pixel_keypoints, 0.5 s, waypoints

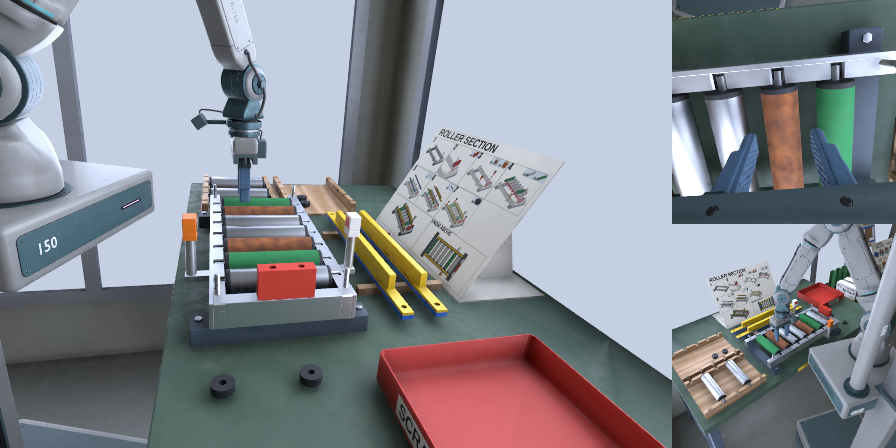R -197 -68 885, -8 93 35, -26 -36 89, 49. Base. Camera 367, 9 -93 -34

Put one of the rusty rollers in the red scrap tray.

R412395516412484516410469515 B500500500
